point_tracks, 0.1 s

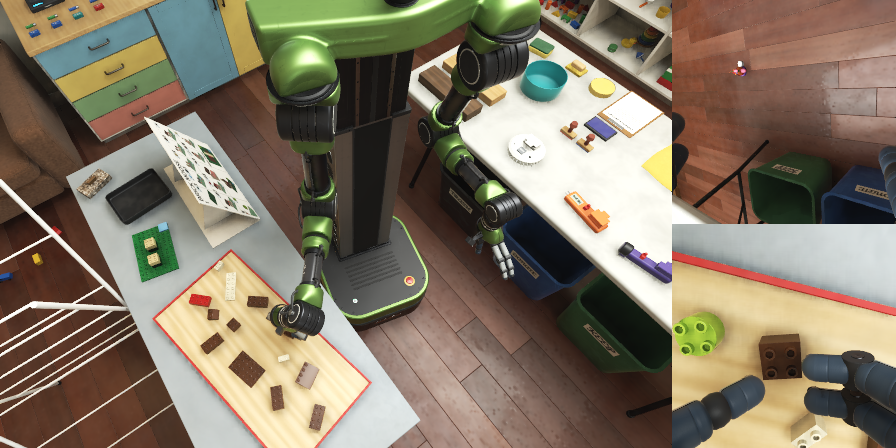R -138 318 1282, 1 47 88, 91 36 -20, 22, tips 0 -20 129, 12 19 131, -12 19 130. L 486 116 1321, 24 84 49, -31 -41 86, 126, tips 0 75 145, 12 -74 147, -12 -73 147. Base. Camera 2107, -3 -47 -88
0: (284.6, 317.4, 1.176)
1: (283.0, 325.3, 1.286)
2: (295.5, 331.0, 1.278)
3: (0.000, -0.020, 0.129)
4: (0.012, 0.019, 0.131)
5: (-0.012, 0.019, 0.130)
10: (488.7, 228.4, 1.262)
11: (477.3, 249.5, 1.383)
12: (506.7, 272.4, 1.258)
13: (0.000, 0.075, 0.145)
14: (0.012, -0.074, 0.147)
15: (-0.012, -0.073, 0.147)
base: (0.000, 0.000, 0.000)

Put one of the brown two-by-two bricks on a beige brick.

0: (285.2, 319.4, 1.192)
1: (283.7, 327.1, 1.303)
2: (295.8, 332.7, 1.294)
4: (0.012, 0.019, 0.130)
10: (488.7, 228.4, 1.262)
11: (477.3, 249.6, 1.383)
12: (506.7, 272.5, 1.258)
